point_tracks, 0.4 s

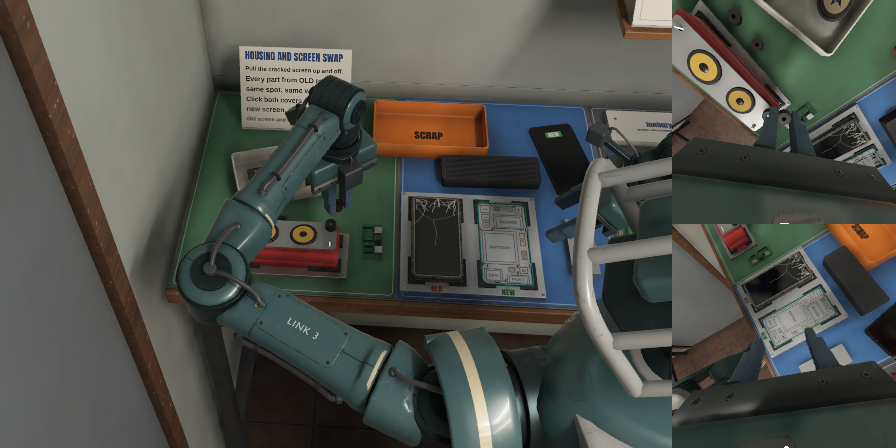R 327 -9 1134, -55 35 76, 36 -72 59, 57. L 2 -34 1215, 0 62 78, 84 -42 34, 16. Base. Camera 1010, 0 -63 -77
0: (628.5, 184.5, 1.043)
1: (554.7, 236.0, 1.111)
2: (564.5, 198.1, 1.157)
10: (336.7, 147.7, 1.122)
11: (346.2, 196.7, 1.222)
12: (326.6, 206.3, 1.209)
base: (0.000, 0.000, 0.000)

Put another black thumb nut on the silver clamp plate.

0: (628.4, 184.6, 1.043)
1: (554.7, 236.0, 1.111)
2: (564.5, 198.2, 1.157)
10: (332.2, 162.9, 1.103)
11: (334.0, 209.4, 1.205)
12: (330.4, 223.5, 1.188)
